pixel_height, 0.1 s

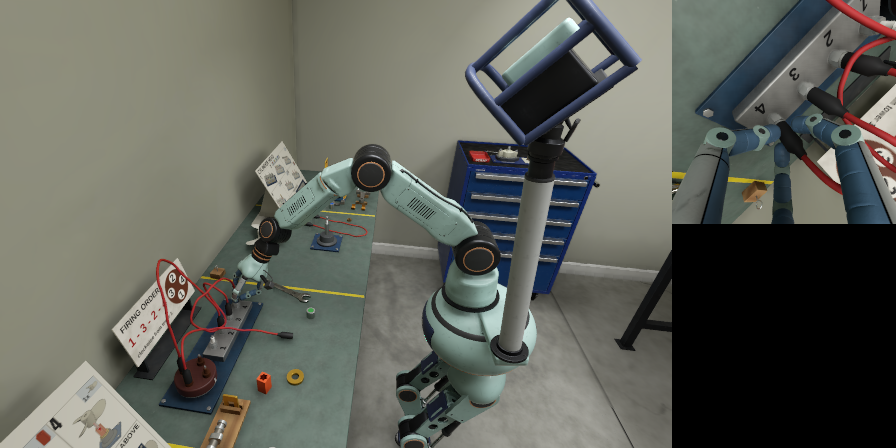R -291 787 900, -49 85 -19, -84 -52 -15, 17, tips 0 -13 142, 20 6 146, -15 6 144. Base. Camera 857, 1 50 87, 100 -2 0

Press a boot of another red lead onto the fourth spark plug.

R238292080500500500517t500488504i503506501m491508503 B500500500
